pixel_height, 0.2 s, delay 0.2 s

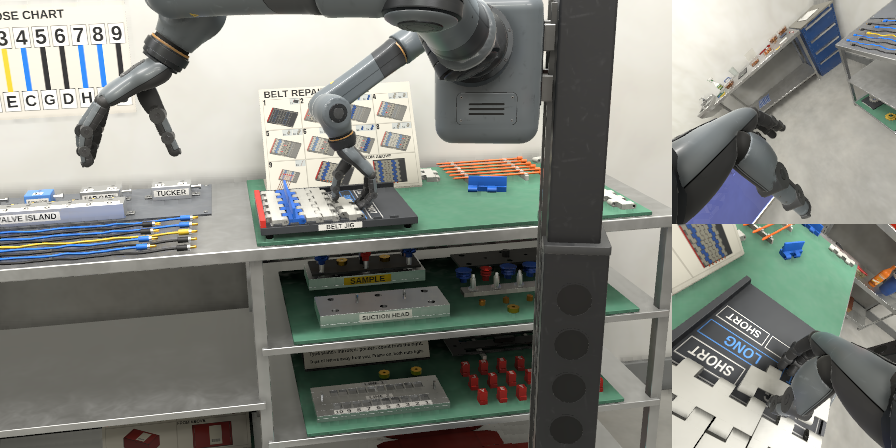R 11 533 1838, -34 94 3, 93 33 14, 42, tips 16 18 123, 26 76 125, 6 76 124, -15 76 121. L -301 247 1127, 0 100 0, 98 0 21, 96, tips 17 13 122, 29 -106 123, 6 -107 125, -18 -107 121. Base. Camera 598, -1 31 95, 100 3 0

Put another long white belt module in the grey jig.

R341197065500500500501t500500500i500500500m500501500r500499500 L130150352 B500500500
